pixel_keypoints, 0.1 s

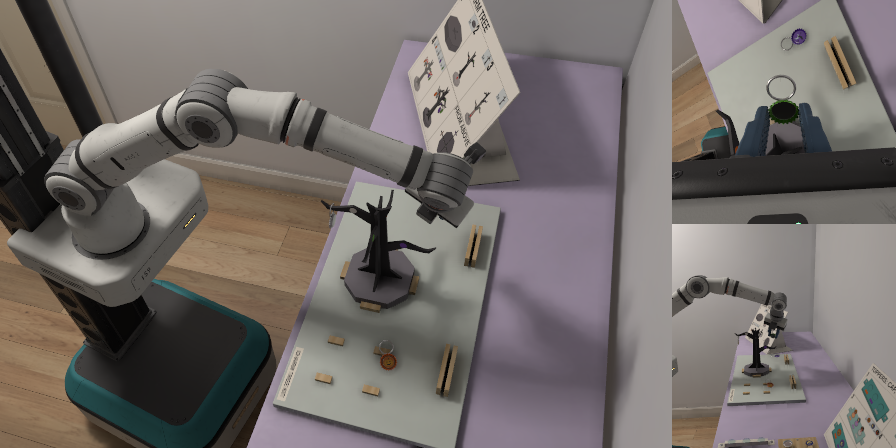R 184 -31 1218, 8 16 98, 80 58 -16, 30. Base. Camera 1915, -6 -63 -78

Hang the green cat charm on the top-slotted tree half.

R596502463591493466610514466 B500500500
